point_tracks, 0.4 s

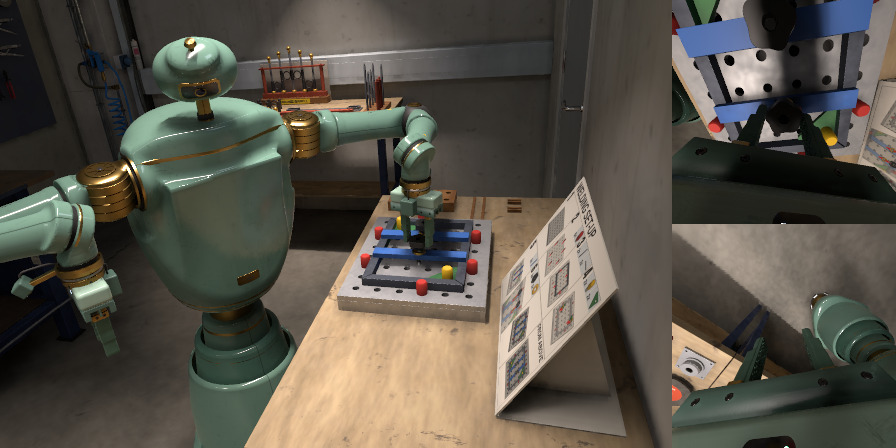R -384 194 872, 11 90 41, -59 -28 76, 50. L 193 35 1222, 10 90 42, 79 18 -59, 47. Base. Camera 674, -10 -90 -42
0: (83.4, 277.2, 0.822)
1: (111.2, 348.3, 0.845)
2: (100.4, 329.8, 0.898)
10: (414.9, 190.5, 1.172)
11: (429.7, 240.7, 1.203)
12: (404.6, 235.0, 1.242)
base: (0.000, 0.000, 0.000)

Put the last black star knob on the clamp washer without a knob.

0: (83.5, 277.3, 0.822)
1: (111.2, 348.4, 0.845)
2: (100.4, 329.8, 0.898)
10: (415.2, 190.3, 1.171)
11: (432.0, 241.0, 1.199)
12: (402.9, 234.4, 1.245)
